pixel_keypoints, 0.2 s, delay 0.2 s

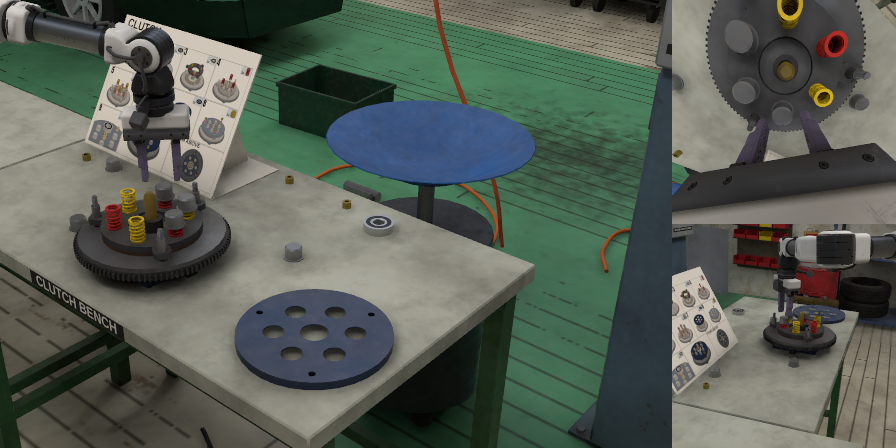R -309 -90 1592, -1 88 48, -99 4 -9, 44. Base. Camera 820, 1 -88 -48

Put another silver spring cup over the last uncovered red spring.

R281322509308416508268418508 B500500500
